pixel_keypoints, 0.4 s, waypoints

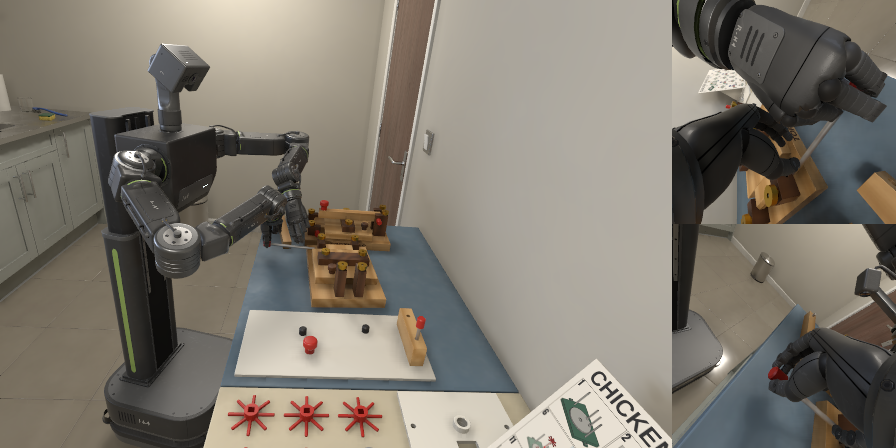R -217 57 1188, -8 91 41, -12 -42 90, 12, tips 13 24 104, 21 49 106, 6 49 105, -9 36 47, -18 35 43. L -116 42 1189, 25 86 44, -12 -42 90, 24, tips 13 -21 104, 20 -57 106, 5 -58 106, -9 -34 55, -18 -33 50. Base. Camera 1469, 10 -91 -41

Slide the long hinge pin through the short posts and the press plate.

R428477503431531508432526499t502520493i497490496m499491495r500500500l501499501 L454481514465525516466536509t500500500i500500500m500500500l500500500 B500500500
